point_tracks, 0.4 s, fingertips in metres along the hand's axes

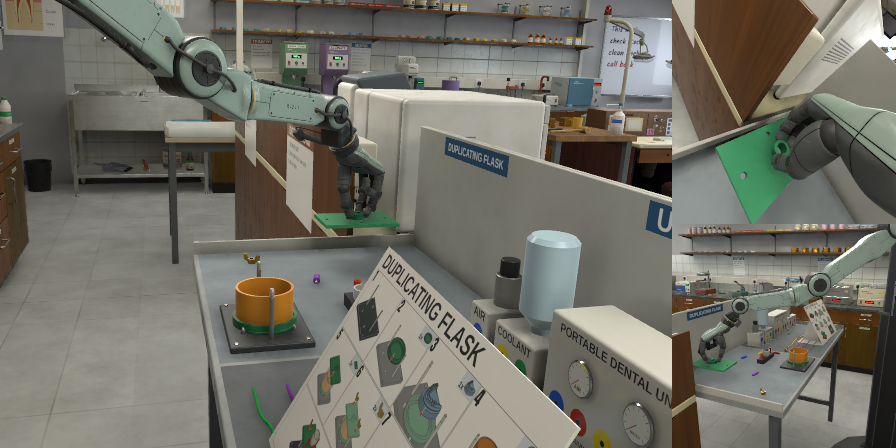R 46 -32 1510, -4 97 25, 68 -16 71, 23, tips 20 36 148, 31 78 150, 7 78 149, -14 51 68. Base. Camera 465, 3 -97 -25
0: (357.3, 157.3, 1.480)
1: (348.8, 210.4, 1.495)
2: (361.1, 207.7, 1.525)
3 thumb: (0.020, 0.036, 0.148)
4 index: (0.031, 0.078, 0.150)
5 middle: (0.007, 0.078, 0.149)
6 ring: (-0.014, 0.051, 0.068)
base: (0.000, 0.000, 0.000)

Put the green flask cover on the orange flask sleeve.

0: (356.5, 156.1, 1.472)
1: (350.0, 209.0, 1.493)
2: (358.3, 207.3, 1.512)
3 thumb: (0.022, 0.058, 0.141)
4 index: (0.029, 0.067, 0.146)
5 middle: (0.007, 0.068, 0.146)
